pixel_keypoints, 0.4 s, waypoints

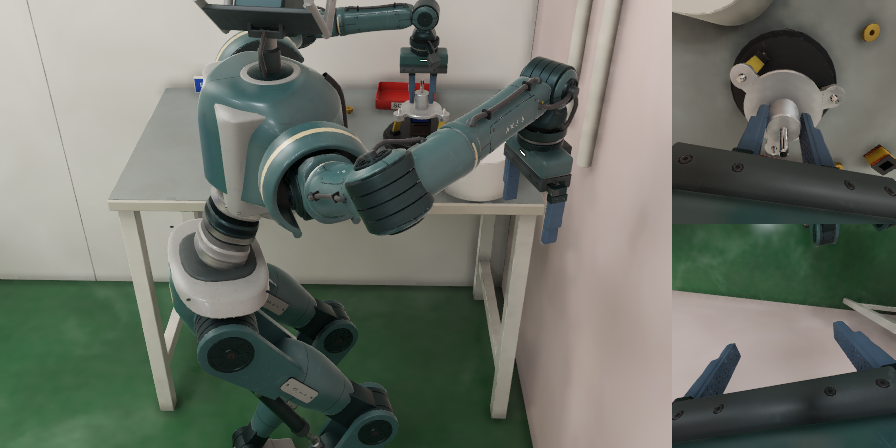R 288 -17 1172, 2 82 57, -29 -54 79, 110. L 208 -307 1910, 2 82 58, -100 -2 6, 35. Base. Camera 977, -2 -82 -57

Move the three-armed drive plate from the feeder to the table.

L584211485573283485591283485 B500500500
